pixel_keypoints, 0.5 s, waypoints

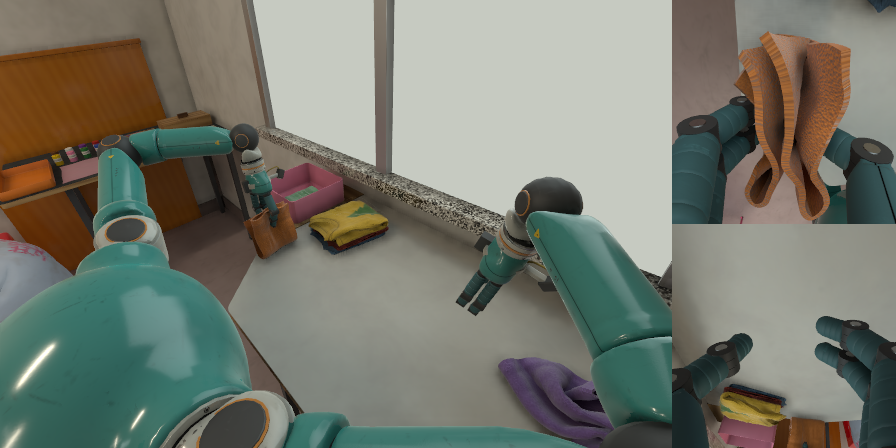R 258 120 615, -5 61 79, -64 59 -50, 49, tips 0 -34 145, 12 33 147, -12 33 147. L -183 -8 943, 20 89 42, 61 22 -76, 7, tips 0 12 144, 12 -11 146, -12 -12 146. Base. Camera 598, -8 -83 -56

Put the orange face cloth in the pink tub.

R669543500648576502630618497t500500500i500500500m500500500 L437380372447449403443446396t500492496i500508497m500507497 B500500500
